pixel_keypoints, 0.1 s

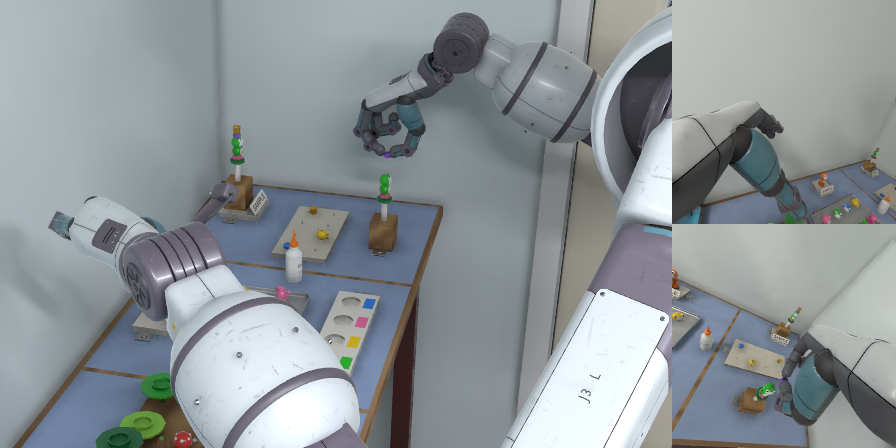R 92 -124 1998, -2 89 46, -88 -23 41, 1, tips 24 42 134, 28 71 136, 9 56 78. L -242 29 1343, 5 22 97, 90 42 -14, 119, tips 21 13 152, 30 -130 154, 6 -130 154. Base. Camera 1762, 2 -89 -45

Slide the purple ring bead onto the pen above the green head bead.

R553301500554397501546395499t501508496i500493496m500500500 L274502500
